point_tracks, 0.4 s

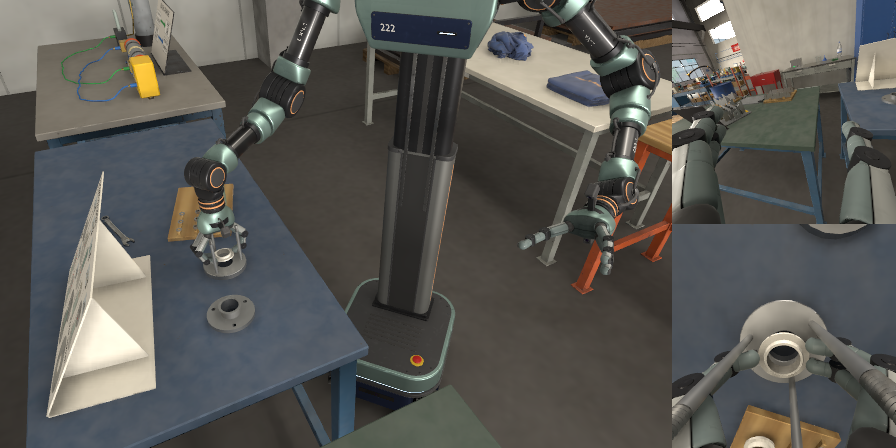R -284 83 1184, 4 83 56, -82 34 -45, 45, tips 0 -33 131, 12 29 131, -12 30 131. L 420 53 865, -71 48 -52, -67 -19 72, 126, tips 0 75 145, 12 -74 147, -12 -74 147. Base. Camera 808, 0 -80 -60
0: (214.0, 216.0, 1.117)
1: (234.7, 251.0, 1.199)
2: (210.8, 260.7, 1.169)
3: (0.000, -0.033, 0.131)
4: (0.012, 0.029, 0.131)
5: (-0.012, 0.030, 0.131)
10: (590.0, 220.5, 0.927)
11: (524.7, 242.7, 0.917)
12: (605.3, 261.6, 0.812)
13: (0.000, 0.075, 0.145)
14: (0.012, -0.074, 0.147)
15: (-0.012, -0.074, 0.147)
base: (0.000, 0.000, 0.000)

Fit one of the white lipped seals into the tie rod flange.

0: (215.2, 220.4, 1.124)
1: (233.0, 256.0, 1.202)
2: (214.5, 263.5, 1.179)
3: (0.000, -0.030, 0.130)
4: (0.012, 0.026, 0.130)
5: (-0.012, 0.027, 0.130)
10: (590.0, 220.5, 0.927)
11: (524.7, 242.6, 0.917)
12: (605.4, 261.6, 0.812)
